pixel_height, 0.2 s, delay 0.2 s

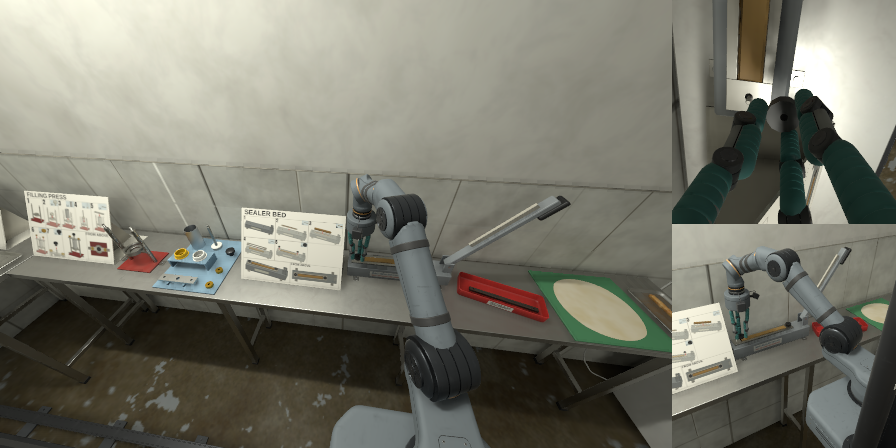R 88 650 611, 0 100 -1, 68 -1 -73, 29. Camera 775, 0 63 78, 100 0 0

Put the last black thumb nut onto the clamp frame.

R354249121501457500493
